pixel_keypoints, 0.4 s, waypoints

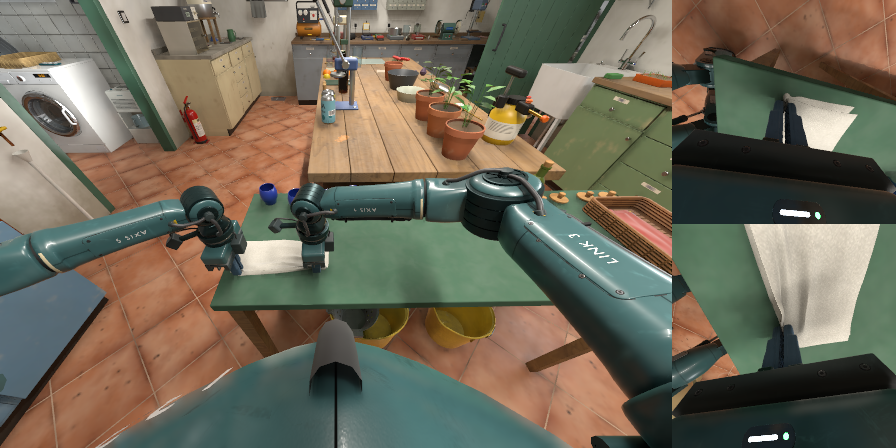R -50 109 575, 0 71 70, -5 -70 71, 3. L -251 114 570, 1 71 70, -4 -70 71, 5. Base. Head 0 45. Camera 1297, 0 -71 -71

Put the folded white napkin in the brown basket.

R476514507480568502480553511 L384517505402560500401568510 B500500500 E501499
